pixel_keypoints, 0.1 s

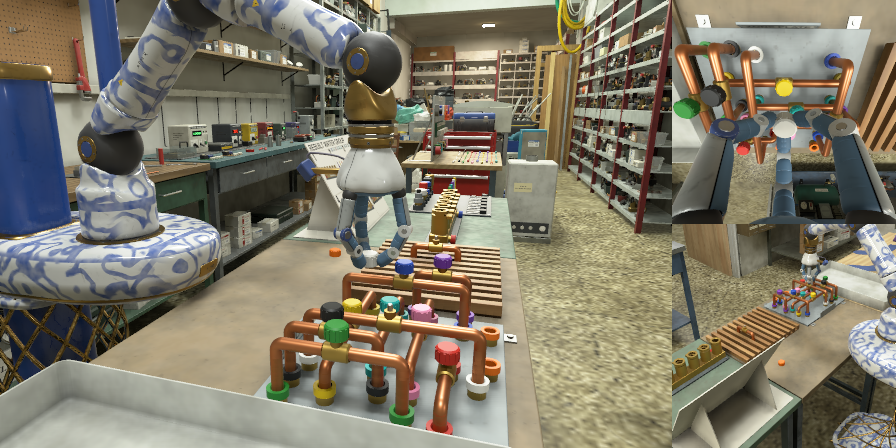R 46 43 648, 0 97 25, 74 -17 65, 20, tips 0 -18 146, 17 10 146, -15 8 146. Base. Camera 338, -1 -97 -24

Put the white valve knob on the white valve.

R548421431541562440554556427t500514493i484490491m516491490 B500500500
